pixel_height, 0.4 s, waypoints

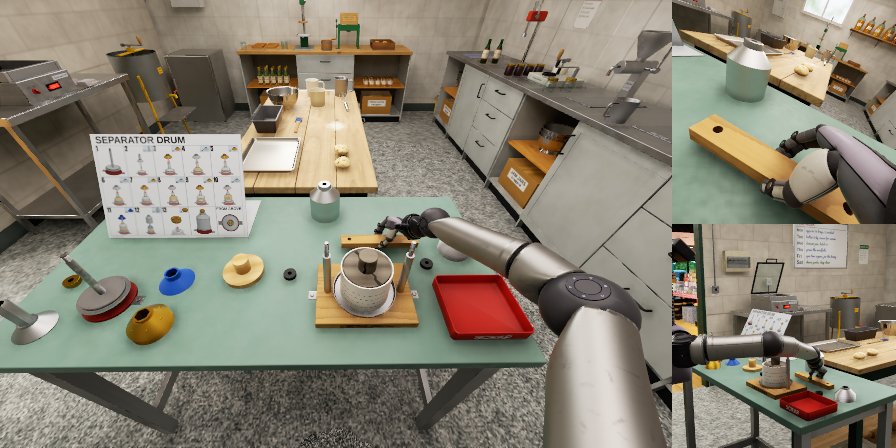R 129 529 526, -47 88 -1, -2 0 100, 29, tips 12 17 104, 20 59 105, 7 60 106, -8 36 46. Base. Camera 555, 0 67 75, 100 0 0

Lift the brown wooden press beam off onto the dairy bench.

R378241017500500500485t505537484i498479493m498479491r500500500 B500500500
